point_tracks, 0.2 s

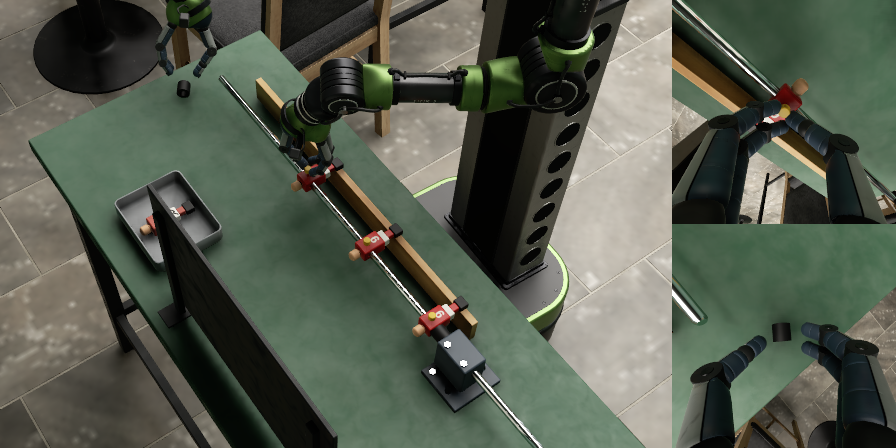R -309 -317 2012, -16 90 40, -98 -10 -15, 38, tips 0 -28 146, 12 27 147, -12 27 146. L -50 -110 1821, 3 58 81, -95 -22 20, 0, tips 0 10 145, 12 -11 146, -12 -1 144. Base. Camera 1530, 1 -57 -82
0: (188.5, 8.2, 1.965)
1: (197.0, 68.6, 2.017)
2: (168.2, 64.9, 2.008)
3: (0.000, -0.028, 0.146)
4: (0.012, 0.027, 0.147)
5: (-0.012, 0.027, 0.146)
10: (304.0, 119.2, 1.724)
11: (302.7, 161.9, 1.823)
12: (313.1, 164.1, 1.819)
13: (0.000, 0.010, 0.145)
14: (0.012, -0.011, 0.146)
15: (-0.012, -0.001, 0.144)
base: (0.000, 0.000, 0.000)

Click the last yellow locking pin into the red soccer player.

0: (188.3, 8.3, 1.965)
1: (196.9, 68.6, 2.017)
2: (168.0, 65.0, 2.008)
3: (0.000, -0.029, 0.146)
5: (-0.012, 0.026, 0.146)
10: (304.3, 121.2, 1.729)
11: (303.1, 163.5, 1.828)
12: (313.4, 165.8, 1.824)
13: (0.000, 0.003, 0.142)
14: (0.012, 0.001, 0.141)
15: (-0.012, 0.000, 0.143)
